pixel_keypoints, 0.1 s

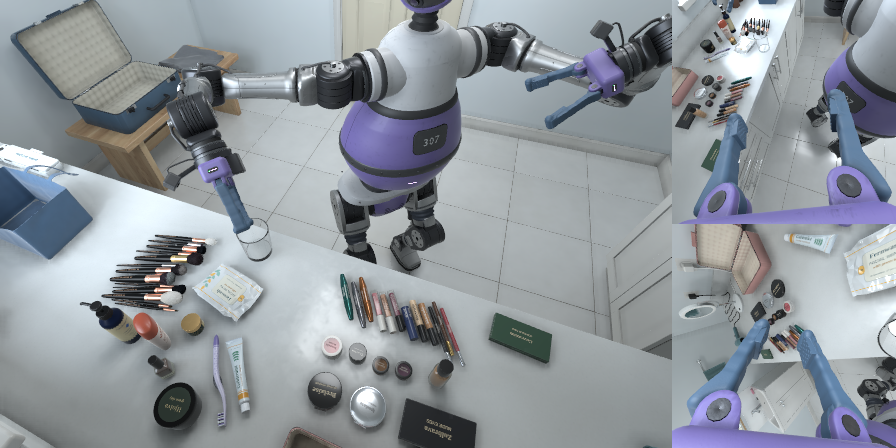R -179 -4 662, 37 91 18, -12 -14 98, 37. L 411 -244 697, -81 34 47, -3 -84 55, 100. Camera 771, -3 -62 -78

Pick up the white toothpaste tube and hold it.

R379430500399525505408513504 L774267500
